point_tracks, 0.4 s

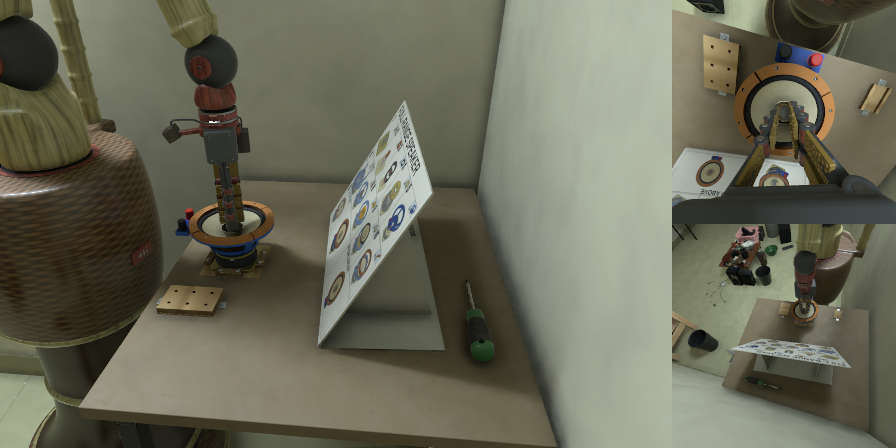R -194 -14 923, 1 87 49, -18 -48 86, 16. Camera 539, -1 -87 -49
0: (222.5, 154.6, 0.864)
1: (230.4, 219.9, 0.907)
2: (230.3, 210.7, 0.938)

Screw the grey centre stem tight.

0: (222.4, 155.0, 0.863)
1: (225.9, 217.4, 0.917)
2: (235.1, 213.7, 0.929)
